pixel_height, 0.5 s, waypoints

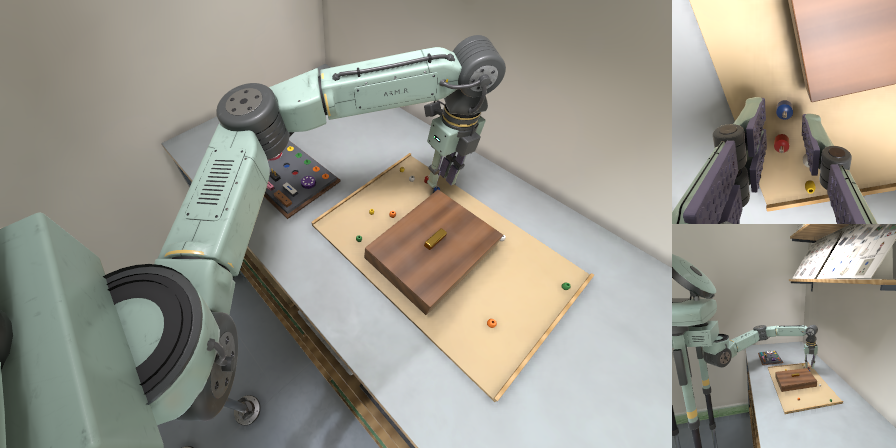R 212 526 497, 1 100 0, -89 1 -46, 28. Base. Camera 587, -3 81 58, 100 3 0

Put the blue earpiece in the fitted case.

R437184034 B500500500
